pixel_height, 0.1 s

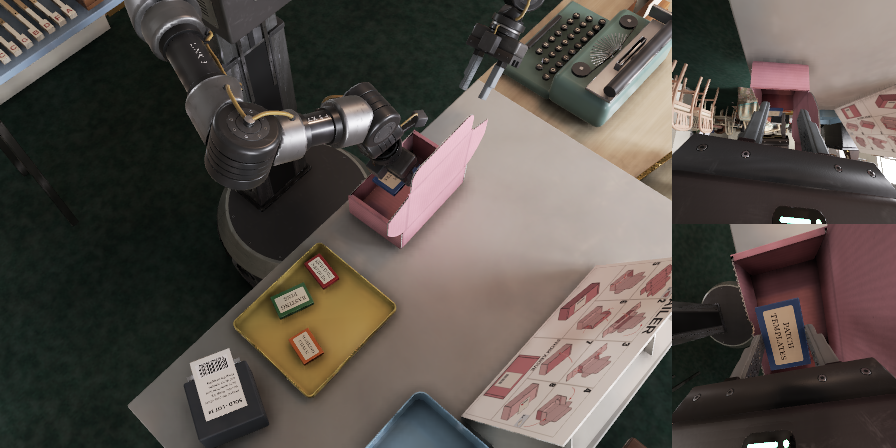R 57 1158 778, 20 95 23, 75 0 -66, 57. L 227 1113 948, -45 67 -59, 70 -15 -70, 40. Camera 1270, -5 87 49, 100 6 0

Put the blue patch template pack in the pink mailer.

R402182052500500499490 L474088157
